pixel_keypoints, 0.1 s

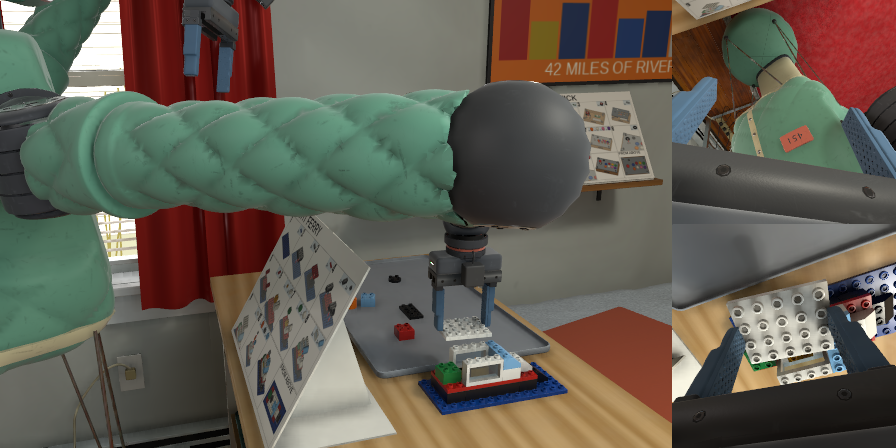R 214 163 1021, 2 96 27, 99 -6 15, 72. L -204 -235 965, -7 100 2, -22 1 -98, 110. Base. Camera 1336, -2 -96 -27

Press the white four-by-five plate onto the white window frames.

R643556459616664457662654463 L377168500 B500500500
